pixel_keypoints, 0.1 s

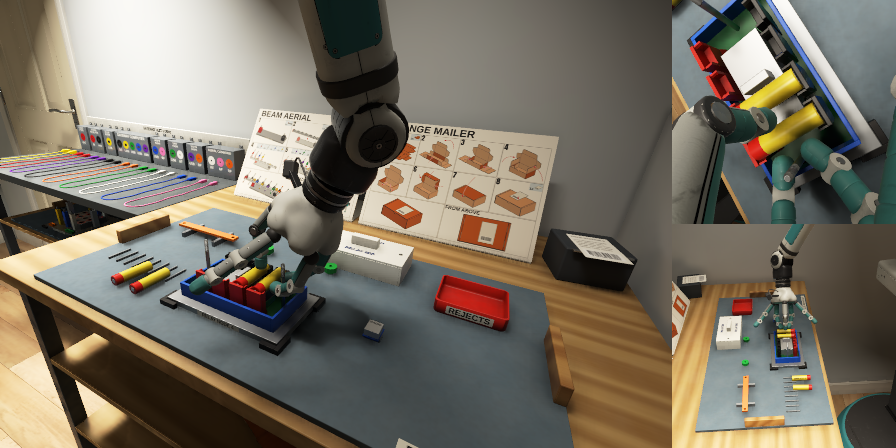R -91 71 477, -50 69 52, 75 65 -14, 28, tips 0 -22 146, 112 -36 130, 13 17 147, -13 17 147, -113 -37 129. Base. Camera 338, 5 -92 -38

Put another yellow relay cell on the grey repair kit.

R475491506425558506450593504i501500498m500500500r500500500l501500500 B500500500
